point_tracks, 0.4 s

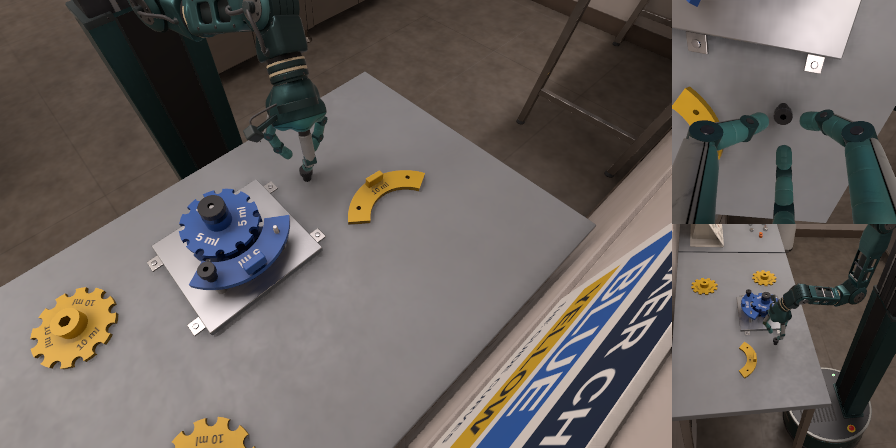R -63 -132 673, 3 52 85, -35 -79 50, 38, tips 0 -27 152, 24 14 153, -24 14 152. Base. Camera 575, -3 -53 -85
0: (293.6, 100.6, 0.570)
1: (306.4, 163.8, 0.658)
2: (297.0, 142.1, 0.687)
3: (0.000, -0.027, 0.152)
4: (0.024, 0.014, 0.153)
5: (-0.024, 0.014, 0.152)
base: (0.000, 0.000, 0.000)

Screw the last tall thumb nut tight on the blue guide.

0: (294.1, 102.5, 0.574)
1: (307.2, 165.2, 0.662)
2: (297.5, 143.6, 0.691)
4: (0.025, 0.014, 0.152)
